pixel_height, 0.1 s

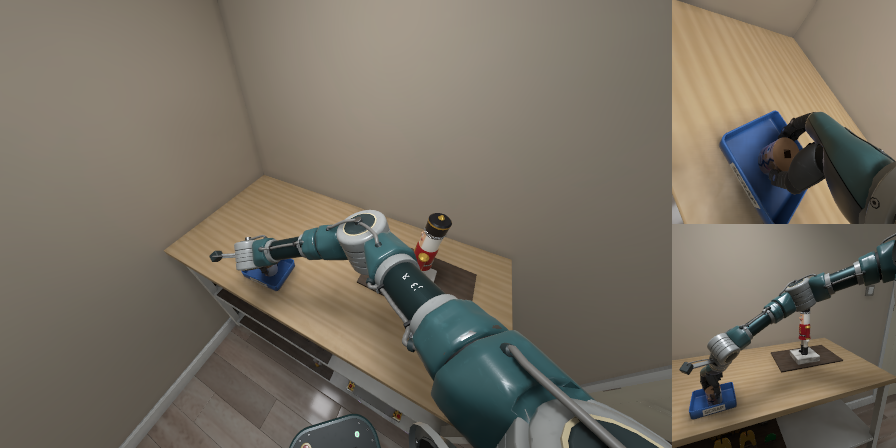R -241 666 444, 0 100 0, -4 0 100, 44, tips 15 18 124, 24 76 125, 7 78 125, -10 43 56, -22 42 51. Base. Camera 713, 0 72 69, 100 0 0

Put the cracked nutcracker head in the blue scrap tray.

R267263045500500500485t501513498i498494499m500494498r500500500l500500500
